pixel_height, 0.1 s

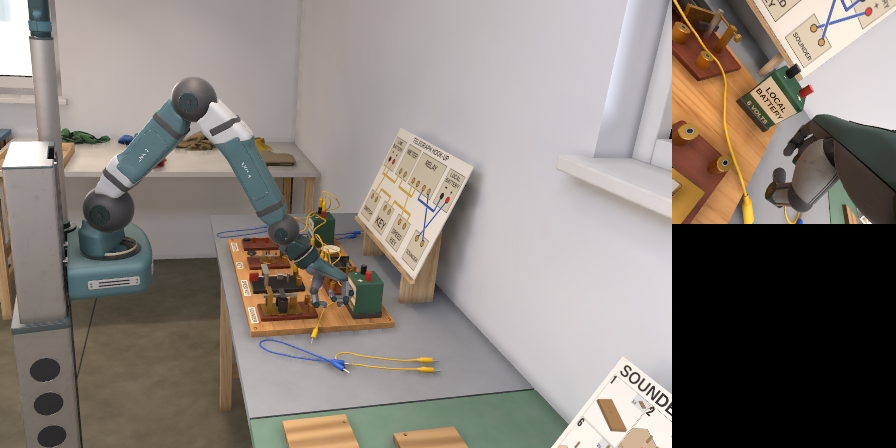R 40 687 1324, 10 98 -20, 98 -6 20, 12, tips 17 28 106, 17 66 108, 6 43 74. Base. Camera 755, 2 33 94, 100 -7 0

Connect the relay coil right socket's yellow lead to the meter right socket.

R331315055494496502499t500500500i500500500m500500500 B500500500
